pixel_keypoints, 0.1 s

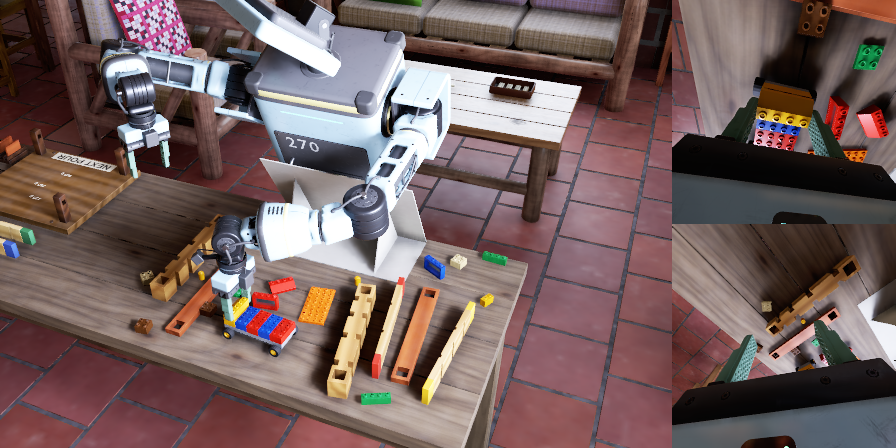R -460 -141 1816, 0 81 58, 79 -36 50, 75. L -234 195 1749, 2 81 58, 46 -52 71, 63. Base. Camera 1244, -2 -81 -58

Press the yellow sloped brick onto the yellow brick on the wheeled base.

R307349500 L397570505412614503395643508
